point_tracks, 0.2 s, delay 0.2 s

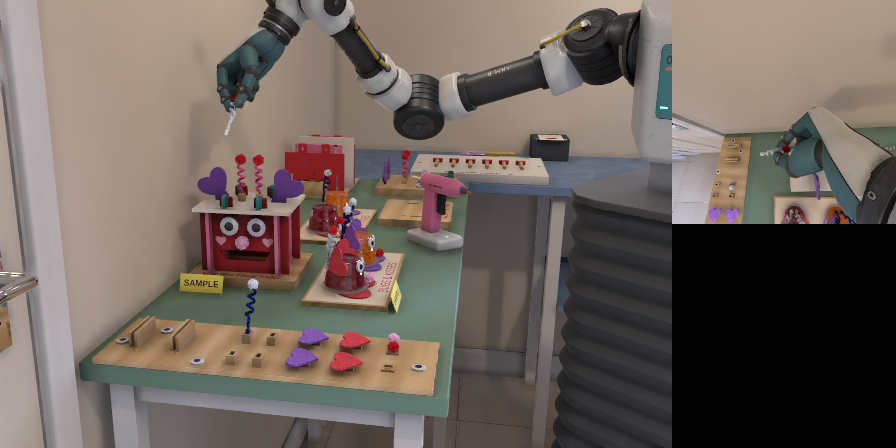R -164 -195 1166, -4 90 -44, -84 21 51, 0, tips 16 36 124, 17 54 125, 6 45 63, -11 43 56, -22 42 51. Base. Camera 434, 0 -96 -27
0: (240.6, 43.8, 1.219)
1: (238.0, 100.6, 1.161)
2: (228.5, 104.2, 1.171)
3: (0.016, 0.036, 0.124)
4: (0.017, 0.054, 0.125)
5: (0.006, 0.045, 0.063)
6: (-0.011, 0.043, 0.056)
7: (-0.022, 0.042, 0.051)
base: (0.000, 0.000, 0.000)

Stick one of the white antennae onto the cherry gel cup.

0: (241.4, 43.4, 1.219)
1: (238.7, 100.1, 1.161)
2: (229.2, 103.7, 1.171)
3: (0.018, 0.046, 0.120)
4: (0.018, 0.044, 0.121)
7: (-0.022, 0.042, 0.050)
base: (-0.045, -0.062, -0.167)
